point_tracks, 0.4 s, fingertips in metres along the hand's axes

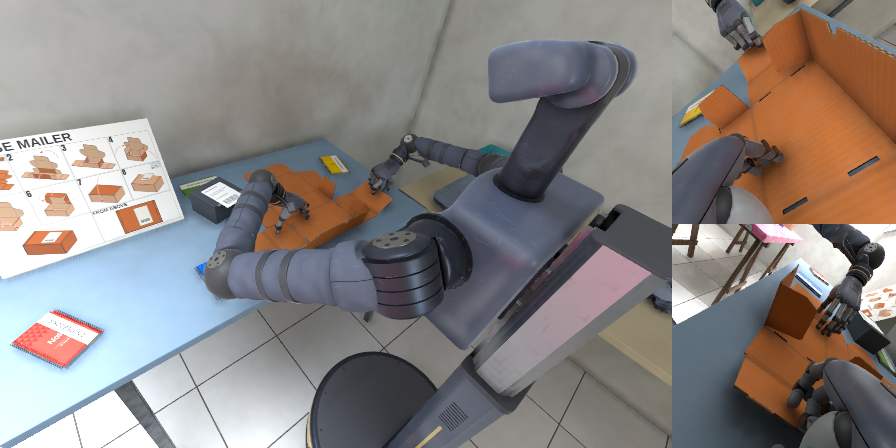R 161 -113 1210, -27 79 55, -70 23 -68, 22, tips 17 21 106, 17 73 107, 6 44 74, -10 40 66, -22 39 60. L -141 -2 1023, -15 73 67, -69 41 -60, 96, tips 15 10 122, 21 -106 124, 4 -112 124, -13 -107 122, -28 -104 102. Base. Camera 703, 15 -74 -65
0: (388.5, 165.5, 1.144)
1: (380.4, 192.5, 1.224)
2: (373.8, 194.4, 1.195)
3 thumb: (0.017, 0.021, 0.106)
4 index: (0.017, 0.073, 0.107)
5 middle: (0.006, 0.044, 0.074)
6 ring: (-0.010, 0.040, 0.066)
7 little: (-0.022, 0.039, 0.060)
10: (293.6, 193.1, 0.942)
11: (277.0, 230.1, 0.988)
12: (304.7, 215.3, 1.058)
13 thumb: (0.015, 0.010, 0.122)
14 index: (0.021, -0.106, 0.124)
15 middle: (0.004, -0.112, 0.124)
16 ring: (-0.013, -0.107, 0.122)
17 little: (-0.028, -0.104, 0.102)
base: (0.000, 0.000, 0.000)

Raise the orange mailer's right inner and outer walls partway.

0: (385.2, 169.5, 1.151)
1: (377.4, 196.2, 1.230)
2: (370.8, 198.2, 1.202)
4 index: (0.016, 0.072, 0.108)
7 little: (-0.021, 0.039, 0.060)
10: (292.7, 198.5, 0.955)
11: (277.1, 234.8, 1.000)
12: (303.1, 221.1, 1.067)
13 thumb: (0.016, 0.008, 0.123)
14 index: (0.021, -0.106, 0.125)
15 middle: (0.005, -0.100, 0.127)
